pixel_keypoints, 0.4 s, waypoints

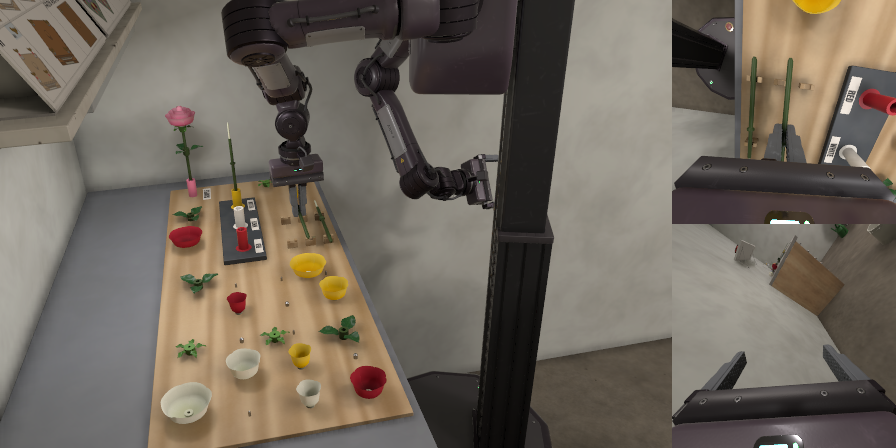R 448 -114 1627, 90 -6 42, 15 97 -17, 110. L -83 -31 1377, 3 88 47, -97 15 -21, 6. Base. Camera 1552, -4 -89 -46

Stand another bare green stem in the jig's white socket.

R631437499663399499672470499 L445404440438464470446460471 B500500500
